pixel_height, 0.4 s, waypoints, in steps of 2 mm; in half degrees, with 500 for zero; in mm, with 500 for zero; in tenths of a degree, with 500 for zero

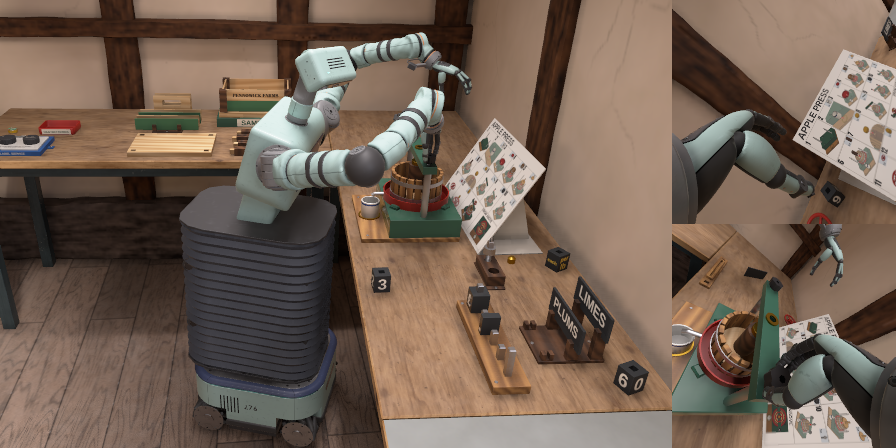R 276 646 1645, 0 100 1, 44 -1 90, 28, tips 15 18 104, 18 58 105, 3 59 105. L 403 577 2023, 30 94 -16, -84 34 42, 71, tips 13 3 105, 18 -81 105, 3 -81 105. Base. Camera 1689, 1 47 88, 100 -3 0

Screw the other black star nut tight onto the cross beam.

R429155521500500500485t498518495i499490497m501494499 L454093556500500500501t501500500i500500500m500500500 B500500500
